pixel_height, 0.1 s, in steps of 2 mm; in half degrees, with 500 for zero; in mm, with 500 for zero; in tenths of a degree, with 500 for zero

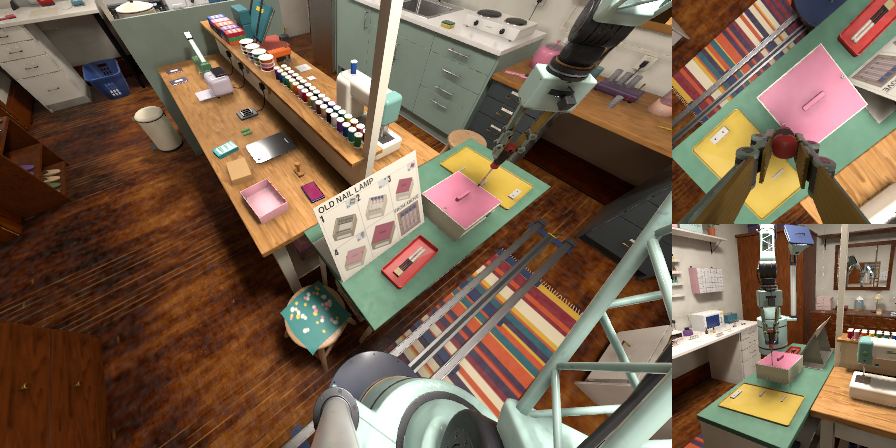R 570 496 621, 0 100 0, -98 0 22, 31. Base. Camera 1565, 0 83 55, 100 0 0

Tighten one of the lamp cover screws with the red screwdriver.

R503151533500501500469 B500500500
